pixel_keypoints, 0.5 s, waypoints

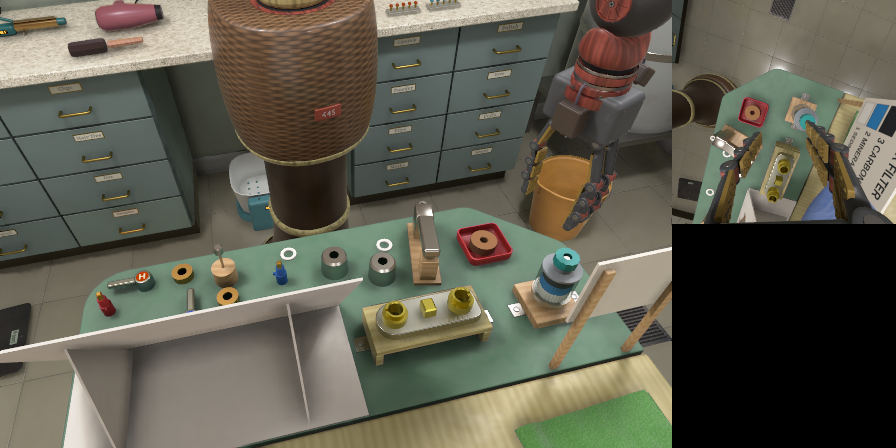R 308 -38 686, 3 69 72, 56 58 -59, 70. Base. Camera 682, -3 -69 -72

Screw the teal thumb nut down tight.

done
